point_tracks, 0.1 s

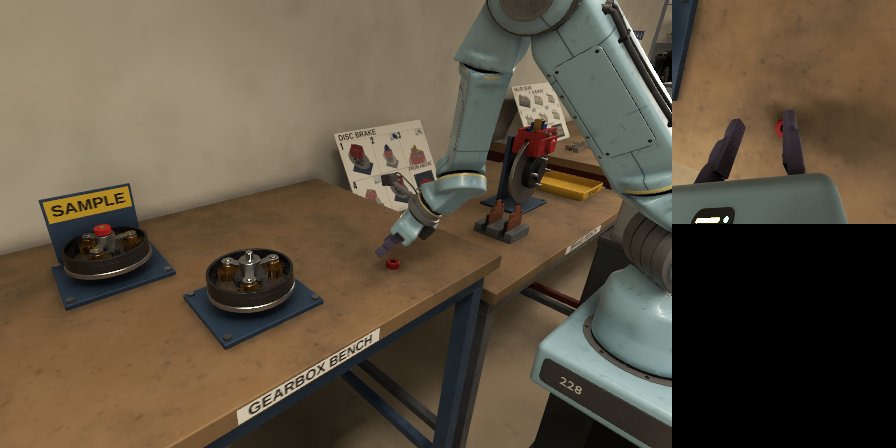R 111 32 822, -57 60 56, 42 -38 83, 46. Base. Camera 431, 1 -91 -42
0: (430.6, 202.3, 0.754)
1: (384.1, 245.6, 0.794)
2: (394.0, 232.4, 0.849)
base: (0.000, 0.000, 0.000)

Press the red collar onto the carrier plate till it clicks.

0: (439.5, 202.5, 0.759)
1: (392.5, 244.4, 0.804)
2: (403.6, 231.8, 0.857)
